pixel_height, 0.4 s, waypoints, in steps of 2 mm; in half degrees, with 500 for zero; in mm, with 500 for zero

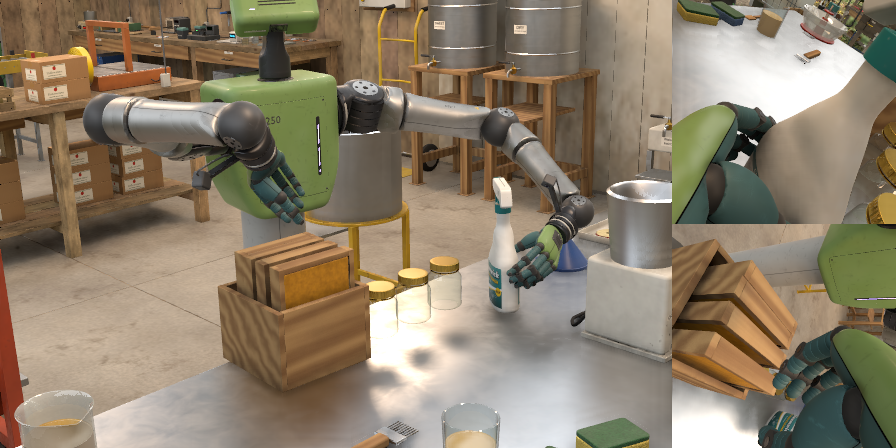R -92 449 1505, 57 81 11, -36 13 92, 33, tips 15 23 124, 21 71 126, 4 71 126, -12 72 122, -28 74 109. L 333 672 1837, -89 46 -5, -5 1 100, 96, tips 14 8 124, 19 -105 123, 3 -104 126, -14 -100 122, -27 -99 105. Camera 1626, -1 30 96, 100 4 0

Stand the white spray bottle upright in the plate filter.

R291215589500500500501t500499500i499500500m500500500r500500500l500500500 L505267472500500500487t502467503i500512503m501516500r501508501l500500500
